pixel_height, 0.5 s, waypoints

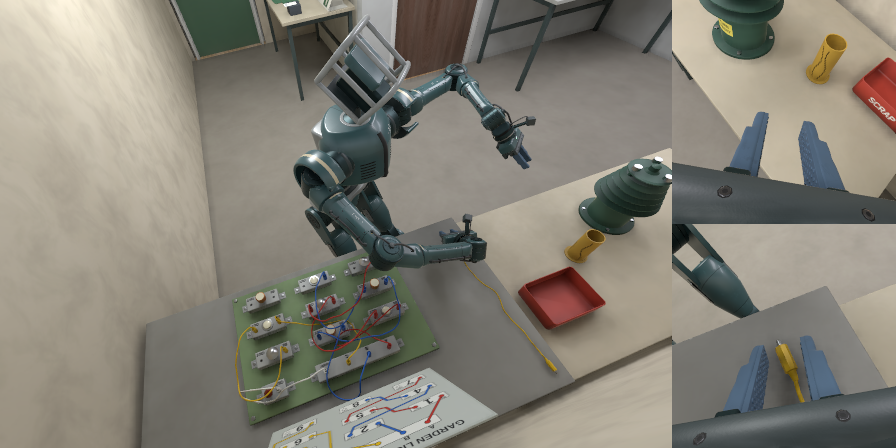R 341 970 645, -12 65 75, 99 0 16, 31. L 625 800 825, 65 65 -38, -50 0 -86, 30. Base. Camera 1005, -7 80 59, 100 9 0

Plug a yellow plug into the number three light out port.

R445235012500500500500 L525161205
